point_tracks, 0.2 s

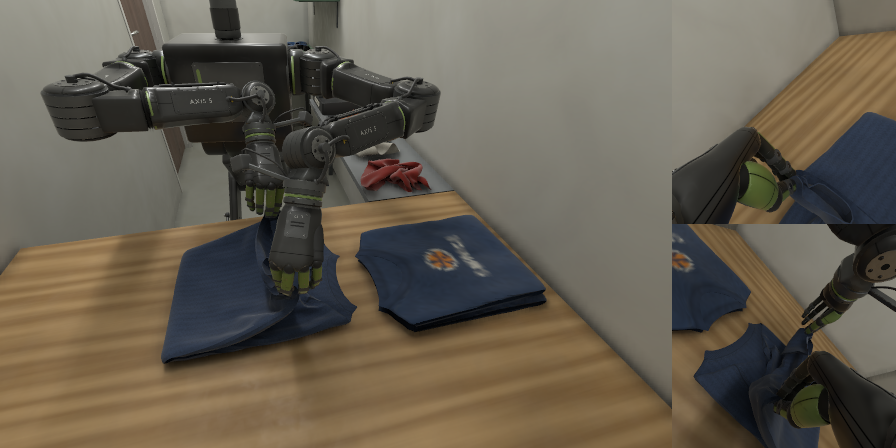R -137 -32 696, -12 80 59, 34 59 -73, 0, tips 14 40 125, 16 56 125, 3 53 126, -13 48 122, -28 49 109. L -84 101 531, -12 77 62, 5 -62 78, 0, tips 15 -35 124, 21 -49 125, 7 -47 126, -13 -47 122, -28 -49 109. Base. Camera 547, 2 -78 -62
0: (272.3, 157.3, 0.626)
1: (271.0, 205.7, 0.704)
2: (272.8, 210.8, 0.689)
3: (0.014, 0.040, 0.125)
4: (0.016, 0.056, 0.125)
5: (0.003, 0.053, 0.126)
6: (-0.013, 0.048, 0.122)
7: (-0.028, 0.049, 0.109)
10: (285.9, 228.7, 0.457)
11: (285.4, 279.5, 0.539)
12: (283.3, 288.7, 0.524)
13: (0.015, -0.035, 0.124)
14: (0.021, -0.049, 0.125)
15: (0.007, -0.047, 0.126)
16: (-0.013, -0.047, 0.122)
17: (-0.028, -0.049, 0.109)
base: (0.000, 0.000, 0.000)

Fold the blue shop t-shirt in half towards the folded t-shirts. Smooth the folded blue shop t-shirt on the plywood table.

0: (281.9, 164.8, 0.641)
1: (278.9, 211.6, 0.717)
2: (280.9, 216.7, 0.703)
3: (0.020, 0.077, 0.105)
4: (0.020, 0.036, 0.117)
5: (0.005, 0.042, 0.120)
10: (298.6, 236.2, 0.472)
11: (295.5, 284.4, 0.555)
12: (293.9, 293.5, 0.539)
13: (0.019, -0.070, 0.107)
14: (0.019, -0.030, 0.116)
15: (0.005, -0.037, 0.119)
